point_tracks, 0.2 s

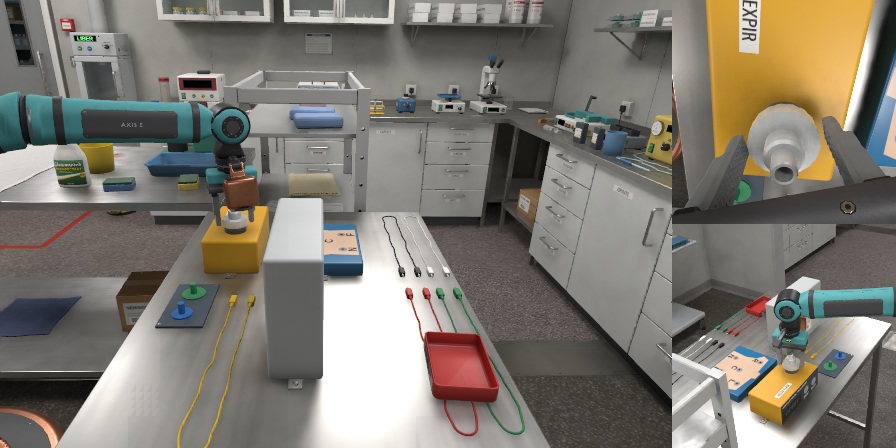R -242 -14 1082, -1 93 38, 94 -12 33, 67. Base. Camera 1398, 2 -93 -38
0: (230.2, 168.3, 1.037)
1: (215.3, 219.2, 1.068)
2: (252.0, 215.1, 1.097)
base: (0.000, 0.000, 0.000)

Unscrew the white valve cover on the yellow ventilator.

0: (230.4, 168.6, 1.037)
1: (219.6, 219.0, 1.071)
2: (248.1, 215.8, 1.093)
